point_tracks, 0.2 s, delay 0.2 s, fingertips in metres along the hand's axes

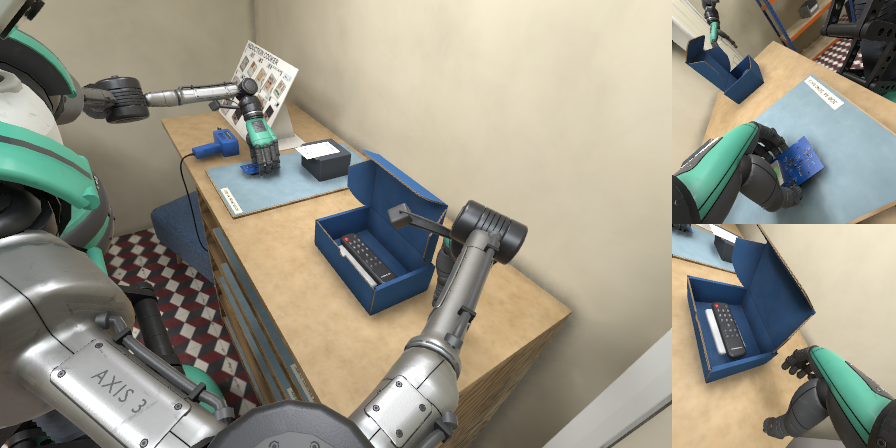R 179 99 598, -8 78 62, 37 -55 75, 75, tips 15 2 124, 21 91 125, 4 92 125, -13 92 121, -27 92 108. L -234 -176 1075, -6 79 61, -52 -54 66, 52, tips 16 -11 124, 21 -77 125, 4 -77 125, -13 -76 121, -28 -90 109. Base. Camera 1366, 7 -79 -61
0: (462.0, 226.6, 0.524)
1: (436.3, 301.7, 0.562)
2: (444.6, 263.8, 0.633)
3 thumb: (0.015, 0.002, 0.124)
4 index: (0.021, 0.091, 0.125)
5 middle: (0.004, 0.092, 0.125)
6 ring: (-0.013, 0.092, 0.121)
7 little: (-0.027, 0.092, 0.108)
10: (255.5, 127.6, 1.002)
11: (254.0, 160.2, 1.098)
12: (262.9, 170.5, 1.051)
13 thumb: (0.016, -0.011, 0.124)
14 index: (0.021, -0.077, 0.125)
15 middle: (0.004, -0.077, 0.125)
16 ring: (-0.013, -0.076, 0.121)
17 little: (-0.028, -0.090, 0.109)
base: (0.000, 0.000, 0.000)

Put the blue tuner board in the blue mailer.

0: (462.0, 226.6, 0.524)
1: (436.3, 301.8, 0.562)
2: (444.6, 263.8, 0.633)
4 index: (0.021, 0.092, 0.125)
6 ring: (-0.012, 0.091, 0.121)
7 little: (-0.028, 0.094, 0.108)
10: (254.7, 119.5, 0.987)
11: (254.2, 154.3, 1.078)
12: (261.4, 162.3, 1.041)
13 thumb: (0.016, -0.024, 0.123)
14 index: (0.021, -0.070, 0.124)
15 middle: (0.004, -0.073, 0.124)
16 ring: (-0.013, -0.074, 0.121)
17 little: (-0.027, -0.091, 0.109)
